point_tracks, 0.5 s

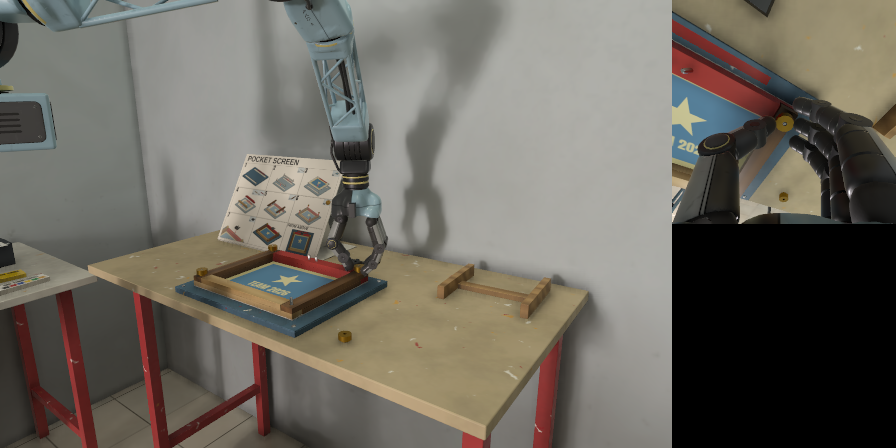R 53 88 1135, 4 97 24, 98 1 -20, 23, tips 0 -23 175, 30 20 177, 0 23 178, -30 19 178. Camera 433, -2 -97 -25
0: (355.8, 210.7, 1.107)
1: (348.5, 260.6, 1.140)
2: (366.5, 261.0, 1.131)
3: (0.000, -0.023, 0.175)
4: (0.030, 0.020, 0.177)
5: (0.000, 0.023, 0.178)
6: (-0.030, 0.019, 0.178)

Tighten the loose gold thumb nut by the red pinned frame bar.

0: (356.5, 210.0, 1.111)
1: (355.2, 259.0, 1.148)
2: (360.5, 261.5, 1.127)
3: (0.000, -0.012, 0.171)
4: (0.030, 0.014, 0.176)
5: (0.000, 0.014, 0.176)
6: (-0.030, 0.015, 0.176)
